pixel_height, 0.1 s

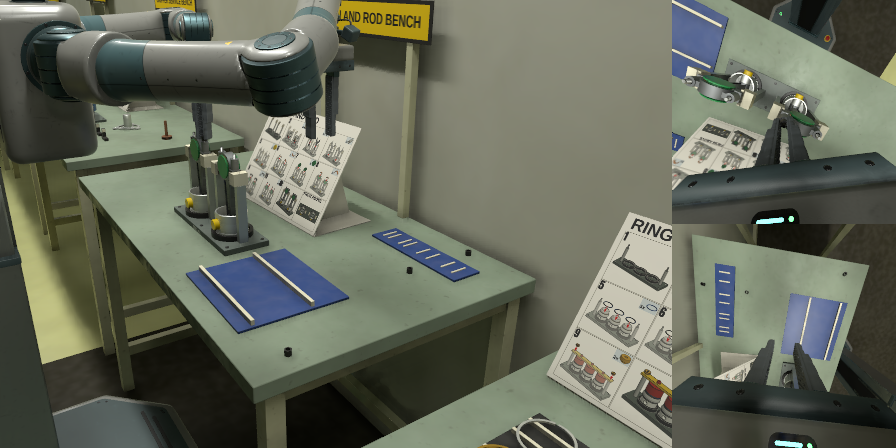R -28 276 1166, 0 100 0, -83 1 -56, 36. L -335 362 1478, 0 100 -1, -92 0 40, 12. Base. Camera 604, 0 38 92, 100 -1 0

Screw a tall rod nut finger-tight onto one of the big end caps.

R320130327500500500500 L203133241500577500488 B500500500
